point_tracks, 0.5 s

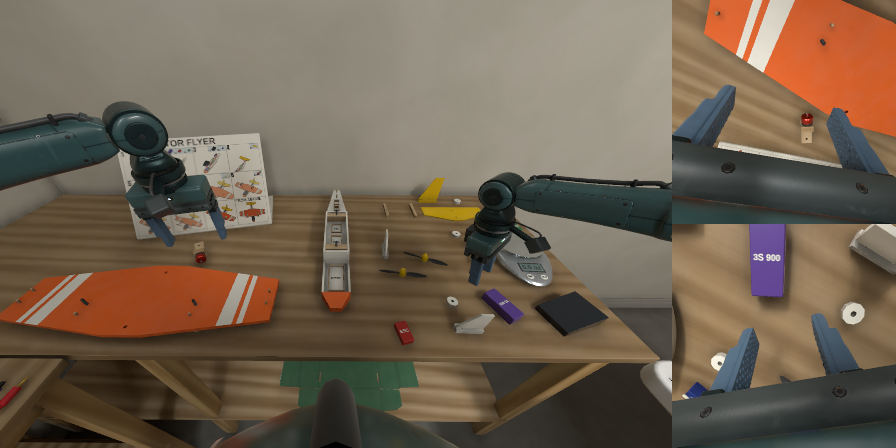R 343 116 545, 13 85 51, -79 40 -47, 52. L -279 23 459, -1 74 67, -98 14 -17, 88. Base. Head 0 38. Camera 495, 0 -79 -62
0: (490.7, 229.3, 0.484)
1: (487.0, 264.5, 0.562)
2: (472.1, 279.6, 0.528)
10: (166.0, 183.1, 0.378)
11: (165.3, 238.7, 0.450)
12: (223.7, 230.7, 0.468)
base: (0.000, 0.000, 0.000)
head: (0.000, 0.663)

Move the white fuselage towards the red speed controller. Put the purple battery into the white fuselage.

0: (539.1, 253.1, 0.435)
1: (520.7, 286.4, 0.520)
2: (498.4, 297.2, 0.498)
10: (241.9, 182.2, 0.435)
11: (231.9, 227.5, 0.516)
12: (280.7, 223.4, 0.528)
